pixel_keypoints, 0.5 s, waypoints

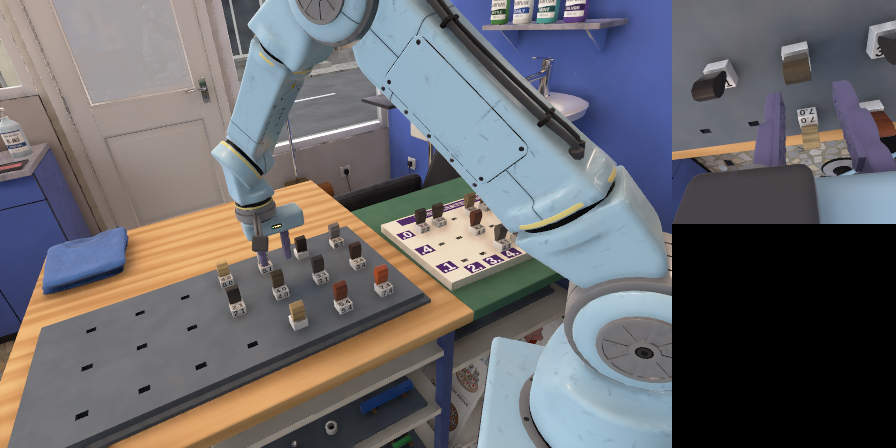R -128 63 718, 10 87 48, 90 -29 33, 34. Base. Camera 495, -10 -87 -48

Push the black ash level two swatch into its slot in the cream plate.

R367494455370590457400576458 B500500500
